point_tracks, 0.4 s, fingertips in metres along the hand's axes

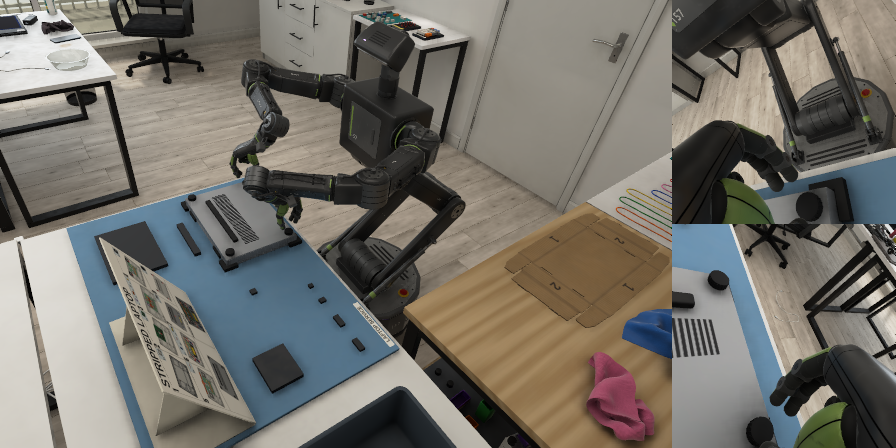R -306 -169 1544, -8 76 64, -98 -18 9, 30, tips 15 25 124, 24 70 125, 6 69 125, -10 40 66, -21 39 60. L -143 -6 1360, -7 76 64, -60 48 -64, 31, tips 15 -24 124, 24 -70 126, 6 -70 125, -10 -40 66, -21 -39 60. Base. Camera 954, 7 -77 -64
0: (242.9, 142.1, 1.467)
1: (251.7, 174.4, 1.541)
2: (237.6, 172.0, 1.546)
3 thumb: (0.015, 0.025, 0.124)
4 index: (0.024, 0.070, 0.125)
5 middle: (0.006, 0.069, 0.125)
6 ring: (-0.010, 0.040, 0.066)
7 little: (-0.021, 0.039, 0.060)
10: (287.5, 188.2, 1.283)
11: (281.4, 225.0, 1.344)
12: (292.7, 216.9, 1.376)
13 thumb: (0.015, -0.024, 0.124)
14 index: (0.024, -0.070, 0.126)
15 middle: (0.006, -0.070, 0.125)
16 ring: (-0.010, -0.040, 0.066)
17 little: (-0.021, -0.039, 0.060)
base: (0.000, 0.000, 0.000)

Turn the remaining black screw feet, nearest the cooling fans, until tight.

0: (242.9, 142.2, 1.467)
1: (251.8, 174.5, 1.542)
2: (237.6, 172.0, 1.546)
3 thumb: (0.015, 0.024, 0.124)
4 index: (0.023, 0.070, 0.125)
5 middle: (0.006, 0.069, 0.126)
6 ring: (-0.010, 0.040, 0.067)
7 little: (-0.021, 0.039, 0.059)
10: (287.5, 188.1, 1.283)
11: (281.5, 225.0, 1.344)
12: (292.7, 216.9, 1.377)
14 index: (0.023, -0.070, 0.126)
base: (0.052, 0.011, 0.002)
